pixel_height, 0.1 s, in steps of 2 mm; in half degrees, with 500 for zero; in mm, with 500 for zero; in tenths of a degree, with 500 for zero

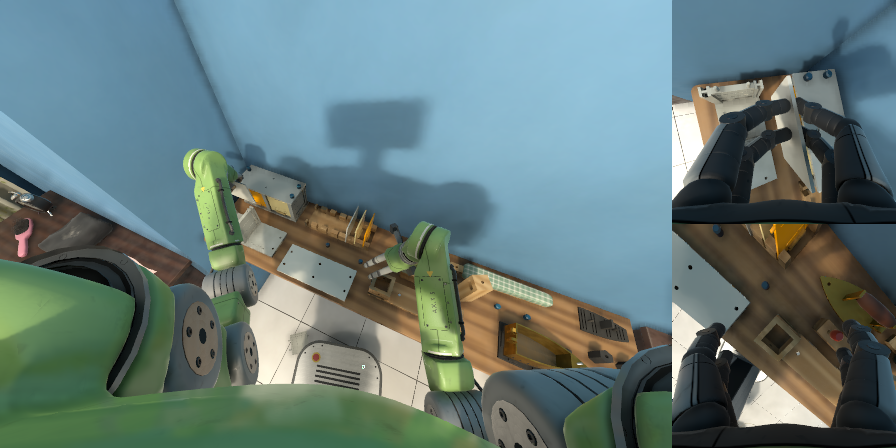R 172 659 285, -9 97 24, 94 0 35, 126, tips 18 -74 147, 18 74 147, -18 74 147, -18 -74 147. L -382 591 557, -24 81 53, 60 -31 74, 0, tips 19 16 146, 18 -1 141, -18 3 140, -18 18 148. Base. Camera 1649, 0 84 55, 100 0 0

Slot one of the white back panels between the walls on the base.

R389262495 L222185525501490500499t500492499i500502500m500504497r500490497 B500500500
